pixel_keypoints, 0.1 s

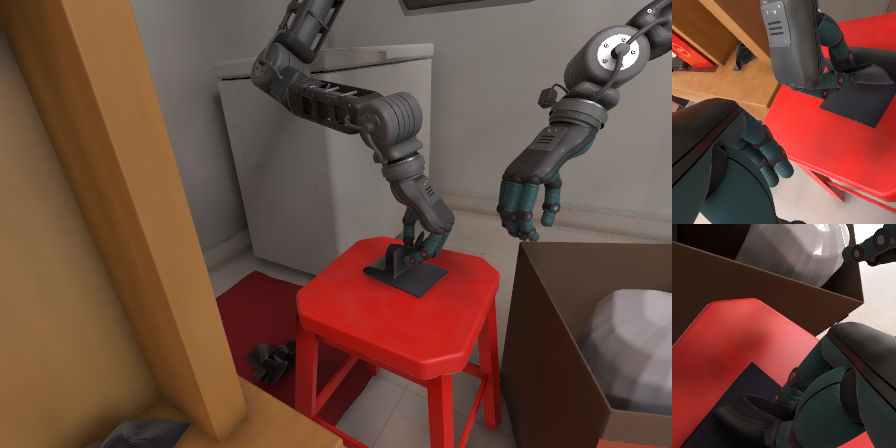R 135 46 600, -17 79 59, 78 48 -41, 0, tips 15 36 125, 22 50 126, 4 49 126, -13 47 122. L 285 -1 512, 20 92 35, 92 -30 25, 38, tips 14 -20 124, 21 -73 125, 4 -74 125, -13 -73 122. Base. Camera 819, -9 -90 -42

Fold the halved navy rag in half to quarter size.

R607468504575545507585555508t501515495i498491496m500496498r500500500 L693375500707490499679506502t500500500i500500500m500501500r500500500 B500500500
